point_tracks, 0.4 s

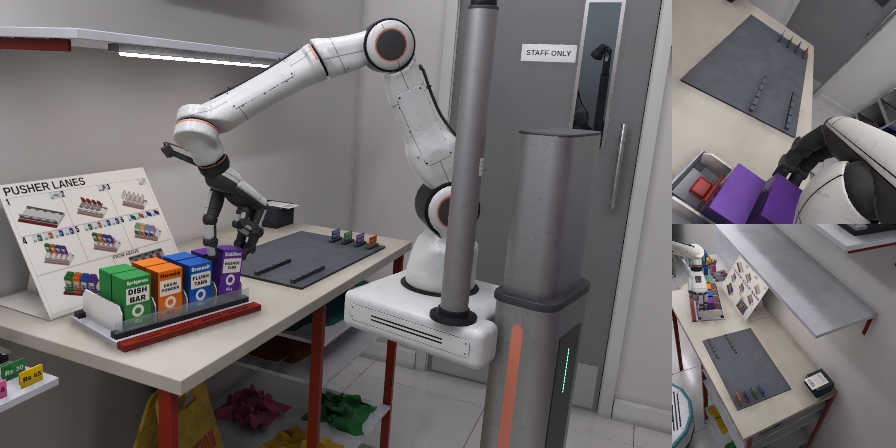R -241 59 1405, -13 99 11, 64 0 77, 53, tips 23 28 177, 34 102 178, 9 102 178, -15 61 79, -31 59 72. Base. Camera 513, 5 -97 -22
0: (232.7, 196.1, 1.392)
1: (213.7, 250.0, 1.377)
2: (239.0, 249.0, 1.433)
3: (0.023, 0.028, 0.177)
4: (0.034, 0.102, 0.178)
5: (0.009, 0.102, 0.178)
6: (-0.015, 0.061, 0.079)
7: (-0.031, 0.059, 0.072)
base: (0.000, 0.000, 0.000)

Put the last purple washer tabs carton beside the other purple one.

0: (232.5, 201.7, 1.394)
1: (215.9, 255.4, 1.385)
2: (236.1, 254.5, 1.430)
3: (0.023, 0.039, 0.175)
4: (0.034, 0.096, 0.177)
5: (0.009, 0.097, 0.177)
6: (-0.014, 0.061, 0.080)
7: (-0.030, 0.059, 0.073)
